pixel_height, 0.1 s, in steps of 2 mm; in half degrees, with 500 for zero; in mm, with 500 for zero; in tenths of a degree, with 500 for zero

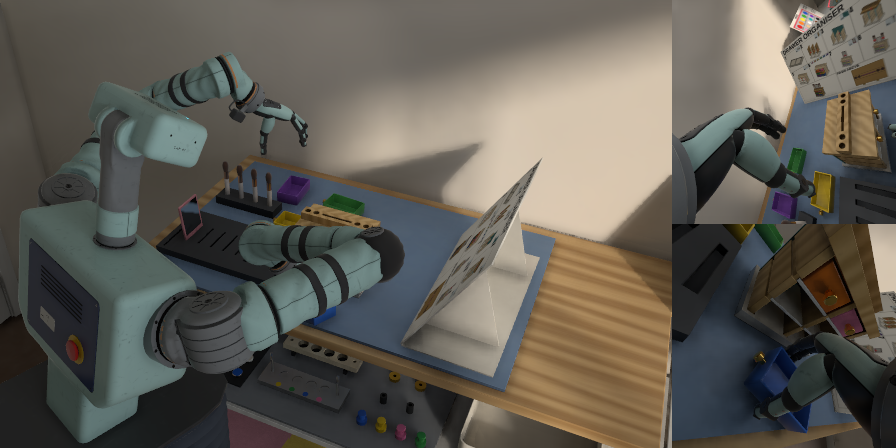R -44 990 1132, 11 98 -14, 81 0 59, 69, tips 13 -2 105, 18 80 106, 3 81 105. L -99 712 1294, 8 100 3, -94 9 -33, 74, tips 13 4 104, 18 -82 105, 3 -83 105. Base. Camera 1799, 1 58 82, 100 -2 0

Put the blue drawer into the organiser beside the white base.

R306295404500500500494t500504500i500496500m500495500 L282145544500500500501t500500500i500500500m500500500 B500500500
